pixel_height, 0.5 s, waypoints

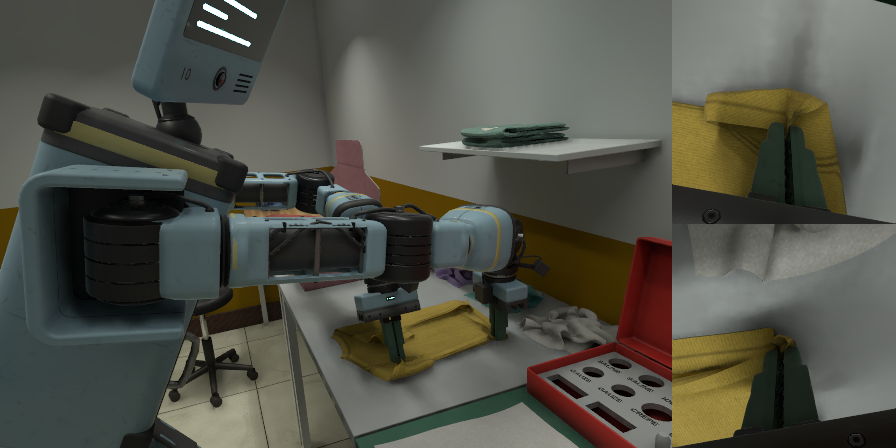R 289 451 788, -1 100 1, 27 2 -96, 3. L 72 434 711, 9 95 -31, -96 0 -29, 2. Base. Camera 466, -2 24 97, 100 10 0

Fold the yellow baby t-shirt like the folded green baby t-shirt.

R497329021500500499497 L390331066492500498501 B500500500
